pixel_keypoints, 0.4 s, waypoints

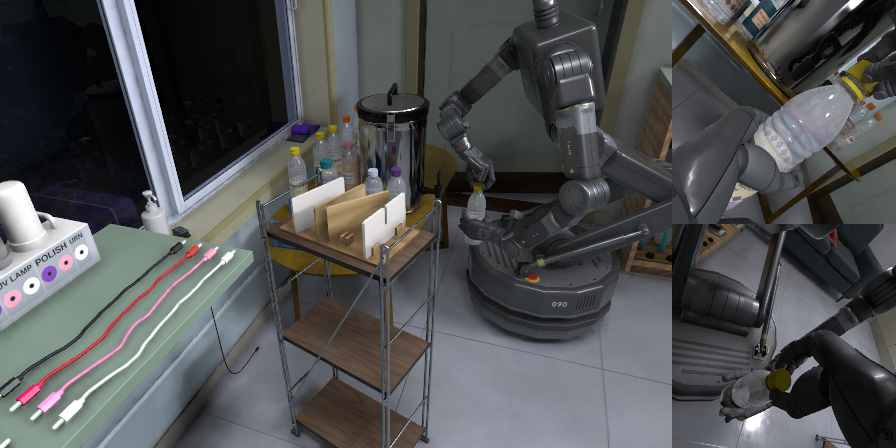R 479 -132 1605, 5 86 51, 85 23 -47, 24, tips 16 28 124, 24 67 125, 6 67 125, -10 42 56, -22 42 51. L 490 -37 1705, 3 -49 87, 100 -1 -5, 33, tips 18 -20 125, 24 -78 128, 3 -57 120, -14 -61 120, -28 -92 108. Base. Camera 1278, -6 -86 -51

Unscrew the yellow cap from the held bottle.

R644391500636440494645440505t501516495i499490497m500491497r500500500l501500501 L635508503643485496633482501t500492499i499502500m500501500r500503499l501501500 B500500500
